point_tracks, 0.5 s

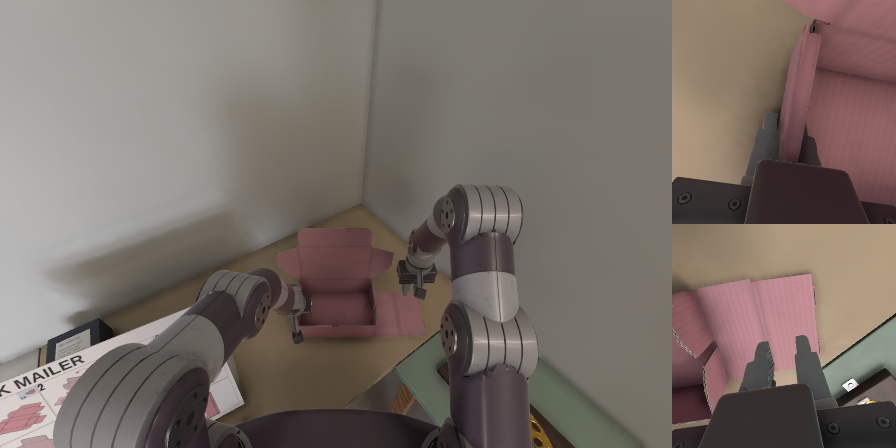R 222 197 827, 4 69 72, 100 -4 -1, 23. L -117 268 881, 0 38 93, 100 -1 1, 14. Base. Camera 822, 0 -72 -69
0: (416.7, 265.6, 0.740)
1: (402.3, 289.2, 0.827)
2: (416.9, 288.6, 0.827)
10: (292.8, 303.3, 0.769)
11: (303.4, 307.3, 0.881)
12: (292.7, 307.4, 0.881)
base: (0.000, 0.000, 0.000)

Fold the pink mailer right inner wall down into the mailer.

0: (438.2, 278.2, 0.793)
1: (422.7, 300.6, 0.876)
2: (436.5, 300.1, 0.875)
10: (293.0, 305.6, 0.777)
11: (303.0, 308.4, 0.889)
12: (293.2, 308.6, 0.889)
